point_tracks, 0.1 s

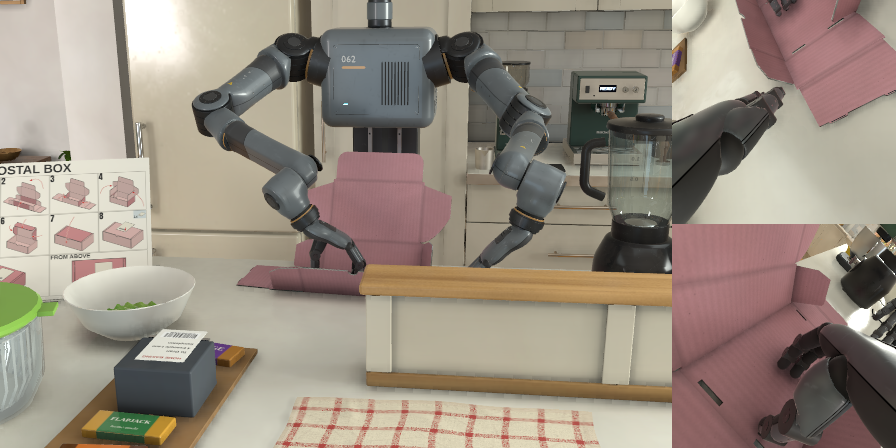R -1 113 1723, 2 96 26, 100 -2 -1, 58, tips 18 9 124, 27 83 124, 6 84 124, -16 85 121. L 330 130 1535, 27 93 24, 96 -24 -14, 28, tips 57 -103 74, 33 -143 96, 6 -153 101, -22 -145 96. Base. Camera 1515, -2 -96 -27
0: (333.7, 221.6, 1.691)
1: (316.4, 275.7, 1.723)
2: (352.8, 275.2, 1.723)
3: (0.018, 0.009, 0.124)
4: (0.027, 0.083, 0.124)
5: (0.006, 0.084, 0.124)
6: (-0.016, 0.085, 0.121)
10: (493.4, 232.5, 1.506)
11: (519.9, 287.7, 1.532)
12: (495.0, 293.5, 1.538)
13: (0.057, -0.103, 0.074)
14: (0.033, -0.143, 0.096)
15: (0.006, -0.153, 0.101)
16: (-0.022, -0.145, 0.096)
base: (0.000, 0.000, 0.000)

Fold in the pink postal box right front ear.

0: (332.1, 226.2, 1.694)
1: (315.8, 280.3, 1.727)
2: (351.9, 279.3, 1.726)
3: (0.017, 0.010, 0.124)
4: (0.027, 0.084, 0.124)
5: (0.006, 0.083, 0.124)
10: (493.4, 235.8, 1.501)
11: (520.3, 291.0, 1.527)
12: (495.4, 297.0, 1.534)
14: (0.033, -0.142, 0.096)
16: (-0.022, -0.147, 0.095)
